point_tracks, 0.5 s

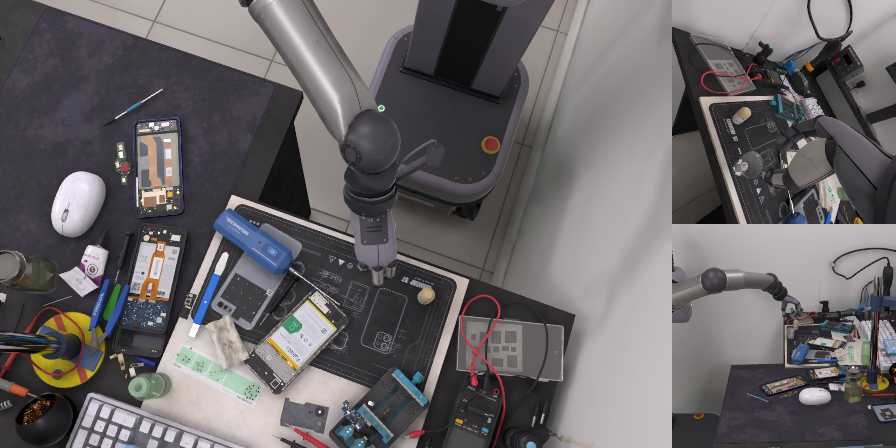R 60 42 818, 1 24 97, 8 97 -24, 36, tips 13 15 104, 20 63 105, 5 64 105, -8 34 55. Camera 912, -1 -24 -97
0: (384.4, 234.1, 0.701)
1: (376.2, 233.4, 0.824)
2: (380.1, 272.9, 0.811)
3: (0.013, 0.015, 0.104)
4: (0.020, 0.063, 0.105)
5: (0.005, 0.064, 0.105)
6: (-0.008, 0.034, 0.055)

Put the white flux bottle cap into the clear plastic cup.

0: (388.1, 224.7, 0.658)
1: (378.4, 220.1, 0.783)
2: (383.7, 272.4, 0.766)
3: (0.013, 0.008, 0.104)
4: (0.020, 0.071, 0.105)
5: (0.005, 0.071, 0.105)
